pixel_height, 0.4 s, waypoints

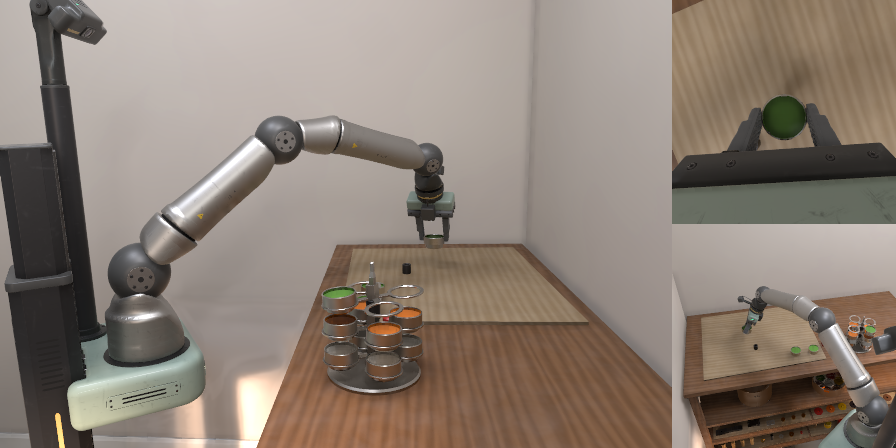R 243 306 1365, 16 90 40, 93 0 -36, 52. Base. Camera 406, -1 19 98, 100 3 0

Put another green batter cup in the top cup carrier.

R432235130499491501491 B500500500
